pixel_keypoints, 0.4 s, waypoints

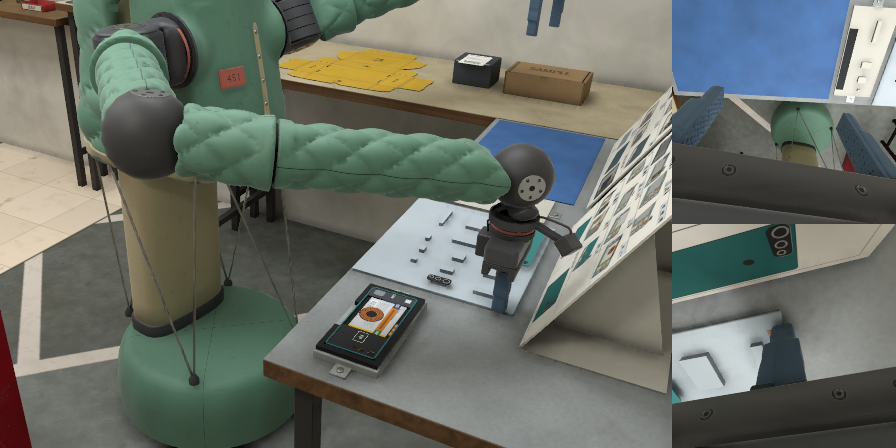R 247 118 1048, -3 89 46, -45 40 -80, 0. L 425 -406 1420, -3 89 46, -60 35 -72, 110. Camera 600, 3 -89 -46

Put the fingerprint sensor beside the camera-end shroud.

R674501490660596501663619480 L716124499693210500717196500
